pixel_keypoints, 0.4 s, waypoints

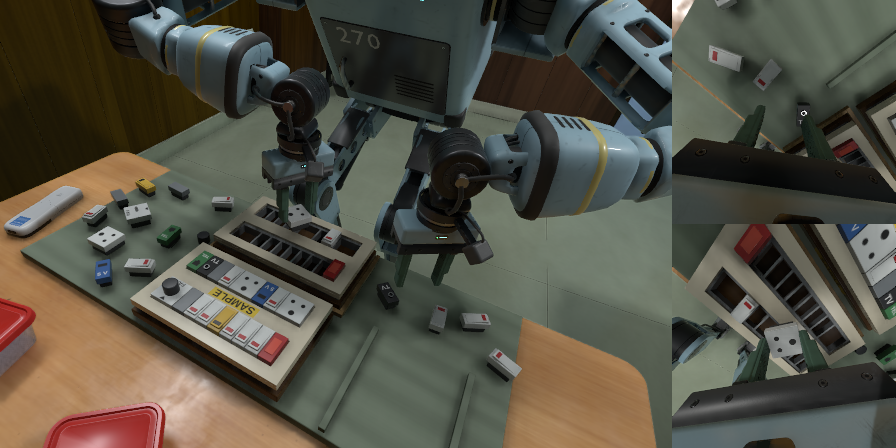R -71 -24 677, -10 77 63, -84 28 -47, 42. L 132 85 598, -9 77 63, -99 1 -16, 52. Base. Camera 519, 9 -78 -62

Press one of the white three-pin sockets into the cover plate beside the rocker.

R513408483513486489499506479 L626533485592636456613597515
